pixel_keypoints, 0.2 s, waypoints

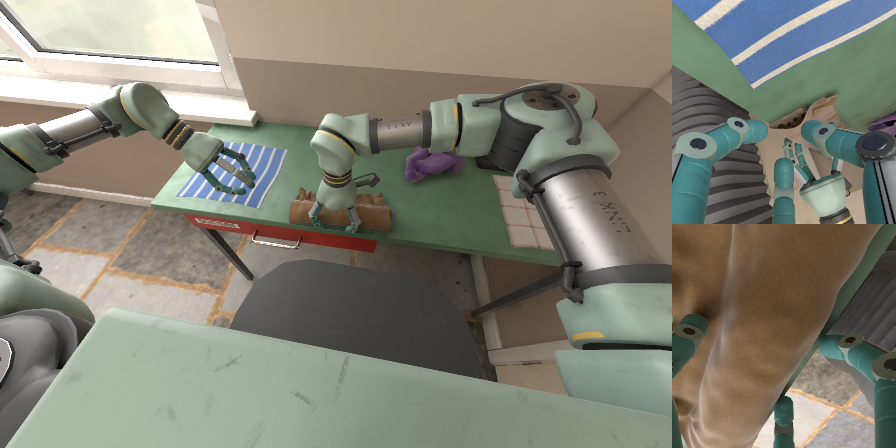R 2 -12 591, 0 56 83, -20 81 -55, 89, tips 0 -75 147, 36 20 147, -36 21 147. L -228 -104 572, 63 51 58, 16 -82 55, 33, tips 0 25 146, 21 -12 147, -21 -12 147. Base. Head 10 56. Camera 1243, 0 -56 -83

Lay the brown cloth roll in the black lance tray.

R500450490504471496495525488t500501500i501500500m500500500 L365389500414426503405451496t500501500i501500500m499499500 B500500500
